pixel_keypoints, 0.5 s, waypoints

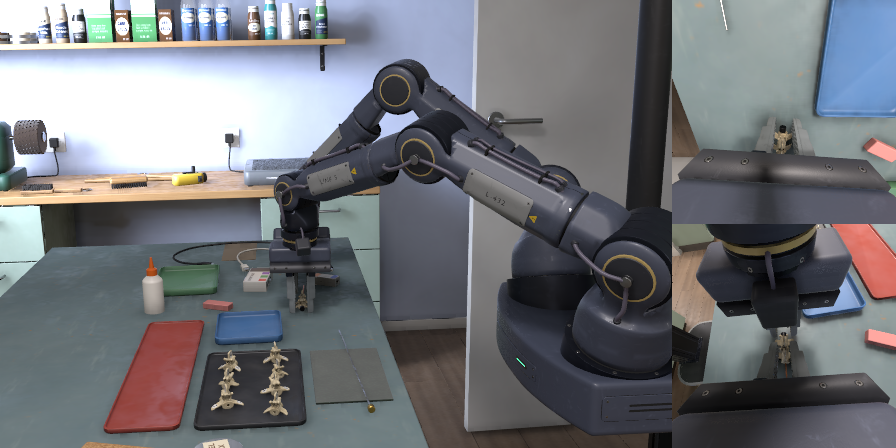R -65 119 1498, 3 85 -53, -100 2 -1, 16. L -65 153 1458, 1 96 29, -100 2 -2, 22. Base. Camera 499, -2 -97 -23

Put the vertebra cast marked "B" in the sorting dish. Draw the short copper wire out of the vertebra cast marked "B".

R466512500471590500461591500 L463529500460620500470619499 B500500500
